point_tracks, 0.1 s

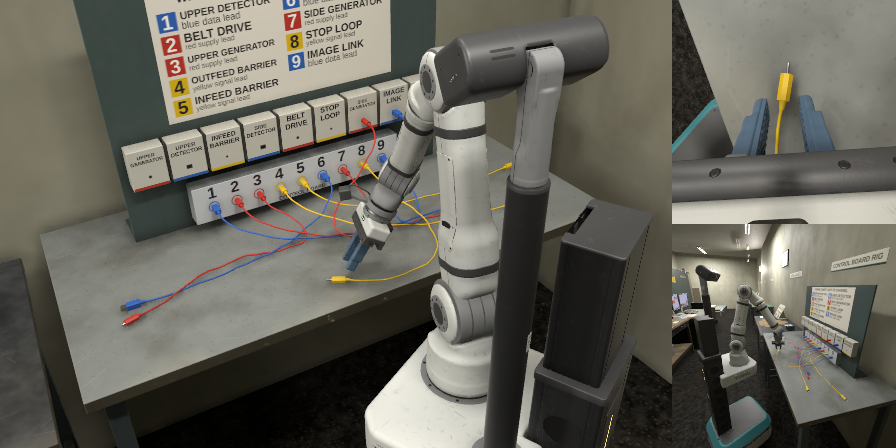R 31 79 1499, -44 80 40, -18 -52 83, 27. Base. Camera 936, -6 -84 -54
0: (374.9, 215.1, 1.451)
1: (351.5, 265.5, 1.480)
2: (347.2, 253.4, 1.519)
base: (0.000, 0.000, 0.000)

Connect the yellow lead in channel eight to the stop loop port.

0: (369.3, 224.4, 1.461)
1: (346.0, 274.1, 1.490)
2: (342.0, 261.8, 1.529)
